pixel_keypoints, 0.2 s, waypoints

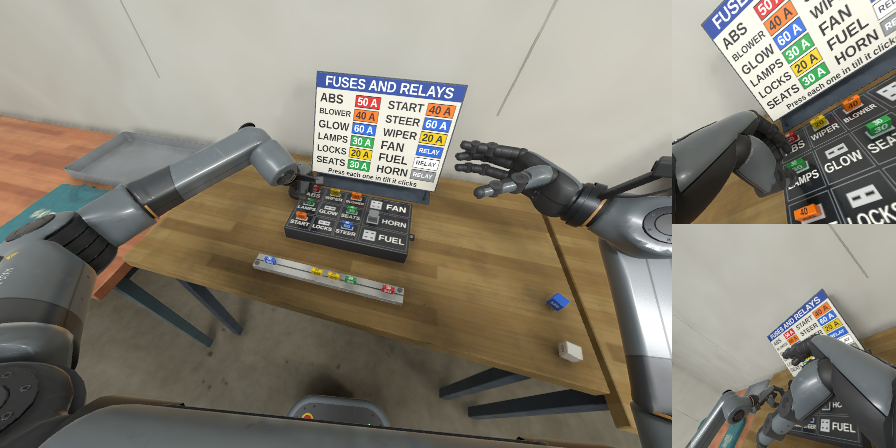R 227 -90 397, -98 -5 18, 16 -72 68, 96, tips 17 -13 122, 29 106 123, 6 107 125, -18 107 121. L -87 -90 712, 4 59 81, -12 80 -58, 22, tips 16 -27 123, 25 -67 125, 6 -64 124, -13 -41 60. Base. Camera 583, 0 -65 -76

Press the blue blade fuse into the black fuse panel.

R719419500 L461409476467467476466448484t501503501i500497500m500496500r500502504 B500500500
